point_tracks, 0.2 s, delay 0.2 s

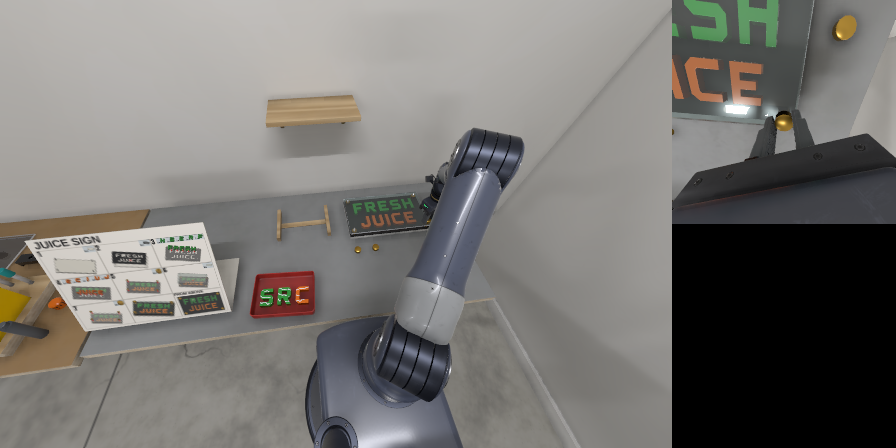R 365 -21 889, 0 61 79, 87 -40 30, 24. Base. Head -8 52. Camera 749, 0 -61 -79
0: (437.9, 196.6, 0.793)
1: (422.7, 220.0, 0.882)
2: (431.1, 215.6, 0.895)
base: (0.000, 0.000, 0.000)
head: (-0.139, 0.909)

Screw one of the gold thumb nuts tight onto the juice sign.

0: (437.9, 196.9, 0.792)
1: (419.3, 217.1, 0.891)
2: (434.8, 219.2, 0.884)
head: (-0.138, 0.909)
